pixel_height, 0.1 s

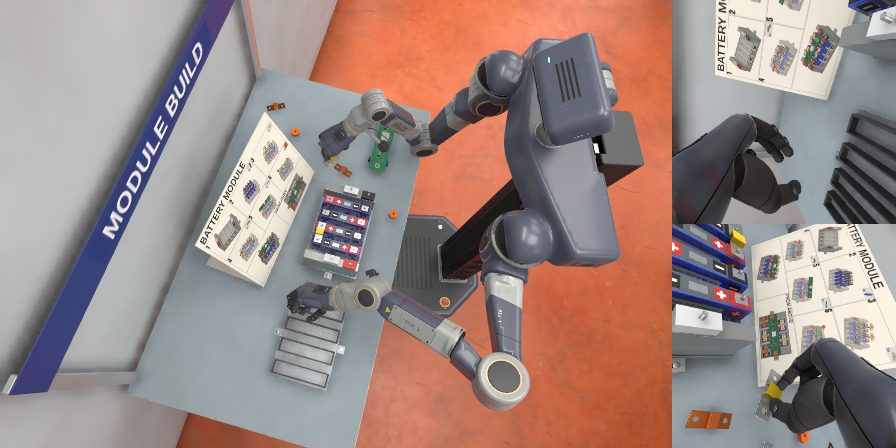R 44 1122 621, -12 98 18, -82 0 -57, 5, tips 15 32 124, 16 58 125, 7 45 63, -10 43 56, -22 42 51. L -29 1073 134, -36 80 -48, 80 0 -60, 29, tips 15 -25 124, 23 -68 125, 6 -69 125, -10 -40 66, -22 -39 60. Base. Camera 1244, 5 94 33, 100 -5 0

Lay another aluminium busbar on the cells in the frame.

R332170139499471500495t501513496i502486495m500500500r500500500l501499500 L302312172500500500501t500500500m500500500r500500500l500500500 B500500500
